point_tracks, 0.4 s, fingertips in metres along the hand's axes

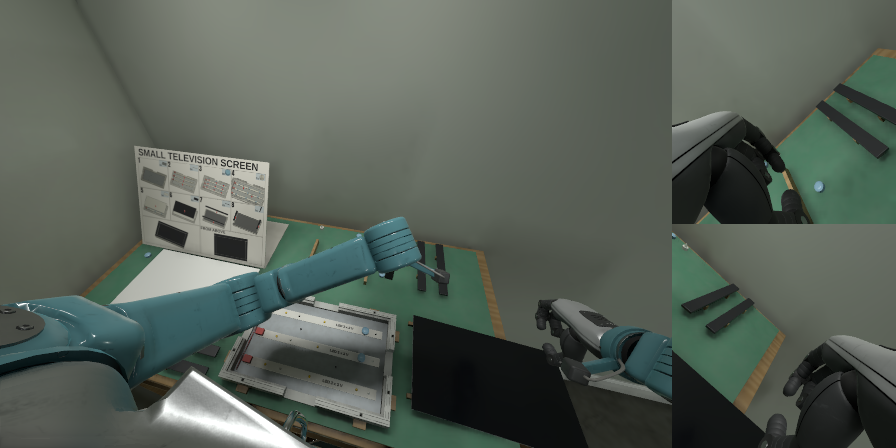R 377 210 445, 2 69 73, 27 -70 66, 13, tips 17 27 106, 18 66 108, 6 43 74. L 126 94 566, 1 69 73, -26 70 -66, 12, tips 17 -28 106, 18 -66 108, 6 -43 74. Base. Head 25 44. Camera 598, 0 -72 -69
0: (589.9, 309.9, 0.358)
1: (543.9, 347.2, 0.434)
2: (538.8, 329.2, 0.456)
3 thumb: (0.017, 0.027, 0.106)
4 index: (0.018, 0.066, 0.108)
5 middle: (0.006, 0.043, 0.074)
10: (398.5, 229.0, 0.479)
11: (388.5, 269.2, 0.556)
12: (390.1, 258.0, 0.577)
13 thumb: (0.017, -0.028, 0.106)
14 index: (0.018, -0.066, 0.108)
15 middle: (0.006, -0.043, 0.074)
base: (0.000, 0.000, 0.000)
head: (0.444, 0.763)

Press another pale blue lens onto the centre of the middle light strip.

0: (585.4, 313.0, 0.365)
1: (540.8, 349.2, 0.441)
2: (535.9, 331.2, 0.463)
4 index: (0.018, 0.067, 0.108)
10: (398.1, 232.6, 0.486)
11: (388.3, 271.9, 0.562)
12: (389.9, 260.6, 0.584)
15 middle: (0.006, -0.043, 0.075)
